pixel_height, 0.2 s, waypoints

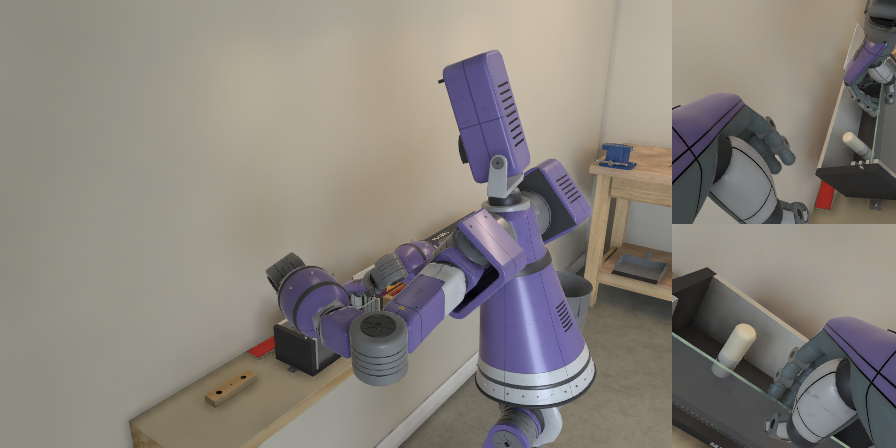R 7 837 1462, -13 99 9, -77 -16 61, 13, tips 15 33 124, 24 61 126, 6 60 126, -10 40 66. L -129 668 1236, -20 93 32, -6 31 -95, 36, tips 16 -22 124, 23 -72 125, 6 -73 126, -10 -40 66. Base. Camera 941, -1 36 93, 100 3 0

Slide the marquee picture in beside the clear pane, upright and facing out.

R346312118500500500501t500500500i500500500m500500500r500500500 L288302273500500500501t500500500i500500500r500500499 B500500500
